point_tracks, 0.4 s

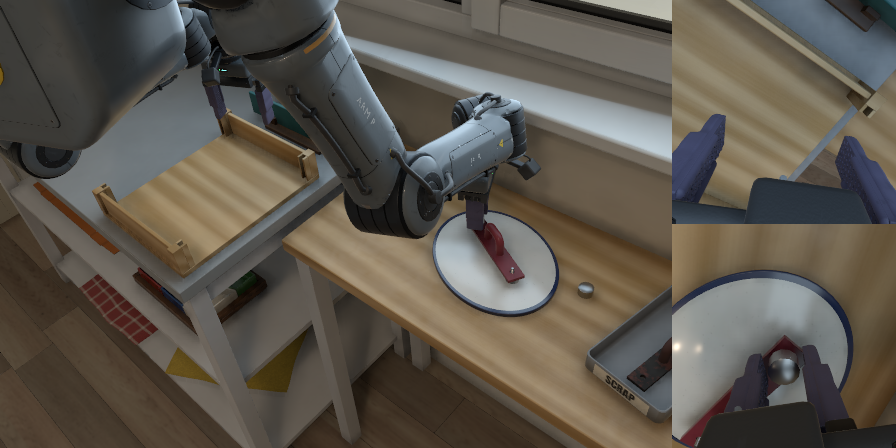R 253 -16 1159, 14 72 68, 34 -68 65, 32. L -177 -213 1238, 14 72 68, 92 16 -36, 94. Base. Camera 1643, -14 -72 -68
0: (477.0, 161.5, 1.078)
1: (473.4, 223.9, 1.142)
2: (479.3, 204.7, 1.176)
10: (227.0, 55.6, 1.156)
11: (269.0, 114.9, 1.217)
12: (217.2, 109.0, 1.258)
base: (0.000, 0.000, 0.000)

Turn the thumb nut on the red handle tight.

0: (476.9, 161.4, 1.077)
1: (476.3, 217.9, 1.152)
2: (476.5, 210.3, 1.166)
10: (227.2, 55.6, 1.156)
11: (269.1, 114.9, 1.217)
12: (217.3, 109.0, 1.258)
